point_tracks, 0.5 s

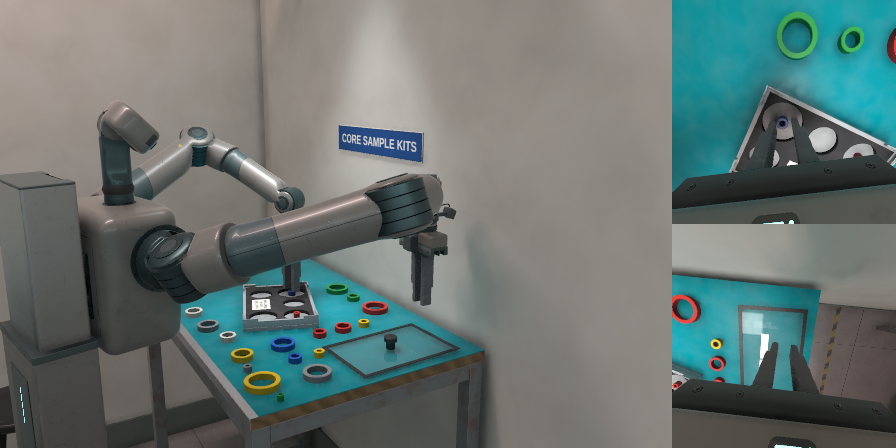R 202 174 1402, 1 97 22, 45 19 -87, 22. L -132 184 1764, 1 97 23, 68 16 -71, 28. Camera 612, -1 -98 -22
0: (421.7, 247.8, 1.375)
1: (415.6, 294.1, 1.420)
2: (425.8, 299.5, 1.383)
10: (289.6, 246.0, 1.737)
11: (295.6, 286.9, 1.747)
12: (285.5, 283.1, 1.781)

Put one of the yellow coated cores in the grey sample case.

0: (421.7, 248.0, 1.375)
1: (415.6, 294.3, 1.420)
2: (425.9, 299.7, 1.383)
10: (295.6, 249.5, 1.622)
11: (304.3, 294.0, 1.625)
12: (289.2, 288.4, 1.672)
